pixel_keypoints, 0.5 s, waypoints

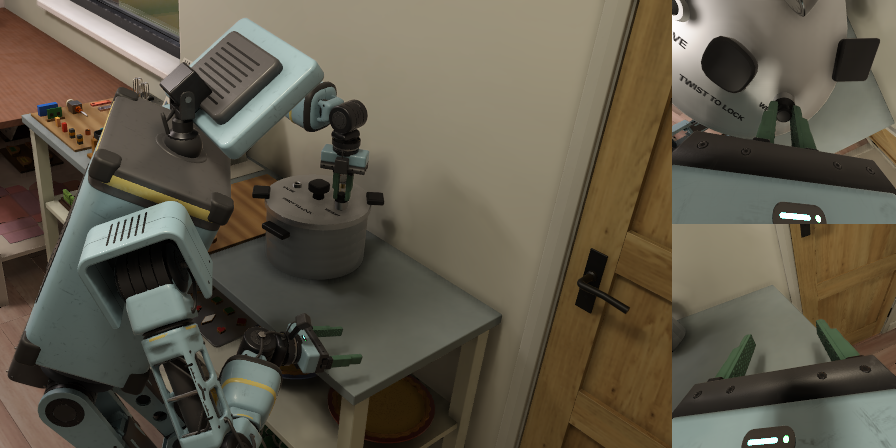R 22 258 1610, 87 3 49, 41 49 -77, 86. L 15 -74 1892, -7 87 49, 97 17 -17, 19. Base. Camera 1082, 7 -87 -49

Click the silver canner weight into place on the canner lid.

R459683500499656500520702500 L509388500517456499493450501 B500500500
